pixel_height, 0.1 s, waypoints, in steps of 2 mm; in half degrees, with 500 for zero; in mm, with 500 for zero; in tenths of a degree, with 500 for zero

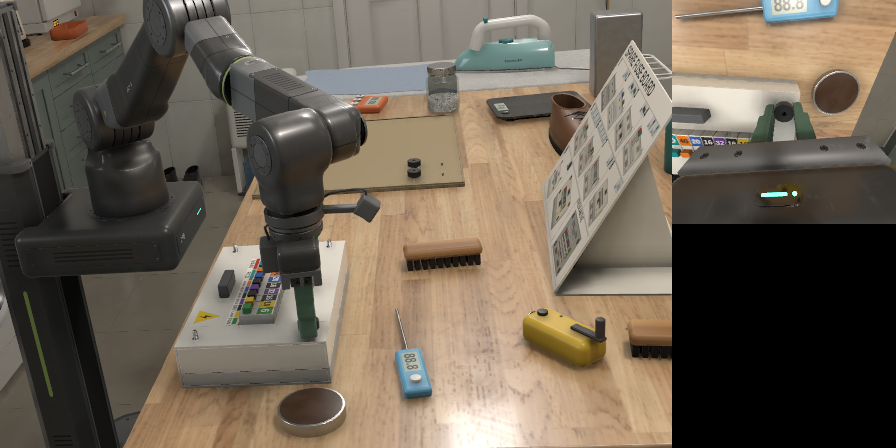R -85 521 960, 0 100 0, 7 0 -100, 24. Base. Camera 1460, -4 38 92, 100 10 0

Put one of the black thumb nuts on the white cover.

R307322468499553500476 B501501500
